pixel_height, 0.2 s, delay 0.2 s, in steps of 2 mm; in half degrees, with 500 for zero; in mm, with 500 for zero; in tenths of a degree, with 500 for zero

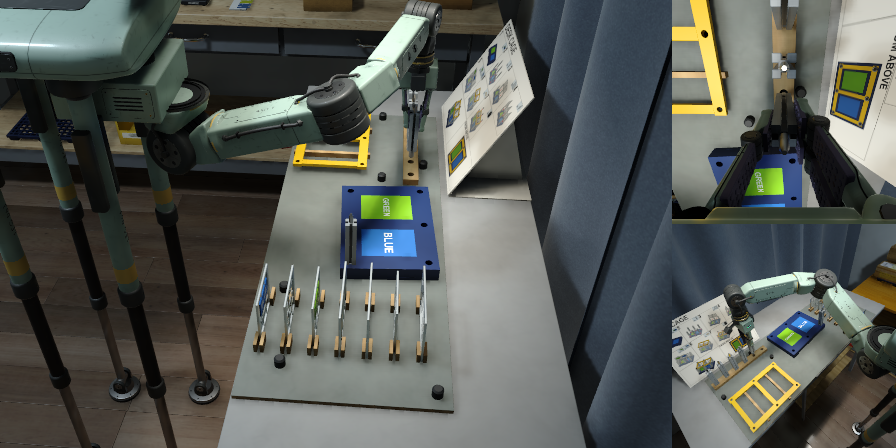R 183 807 1398, 0 100 0, 100 0 -8, 21. Base. Camera 1767, 0 62 78, 100 0 0

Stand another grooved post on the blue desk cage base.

R414120483500500500491
